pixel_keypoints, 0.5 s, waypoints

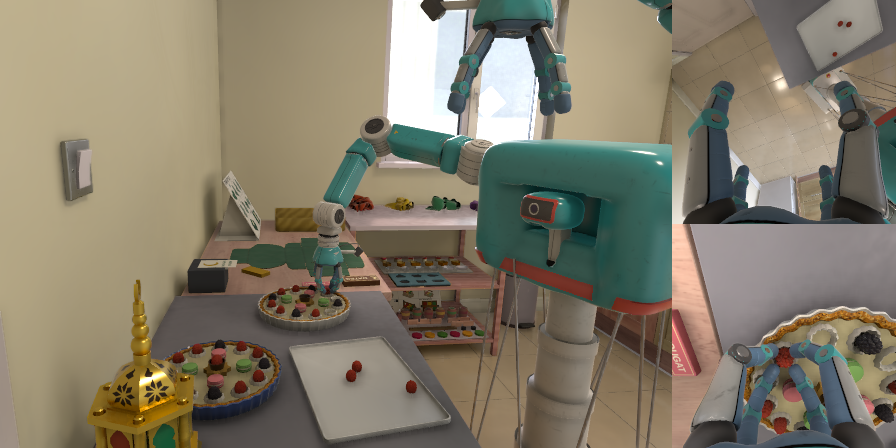R -25 182 1332, -3 98 22, -60 16 -78, 21, tips 0 -18 123, 18 0 123, 0 17 123, -16 0 123. L 191 -136 527, -2 98 21, -48 -20 85, 126, tips 0 73 123, 73 0 123, 0 -73 123, -73 0 123. Base. Camera 1272, 2 -98 -21

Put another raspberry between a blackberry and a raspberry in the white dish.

R493521483499579487487586479t500494500i506500500m500507500r493500500 L678150500
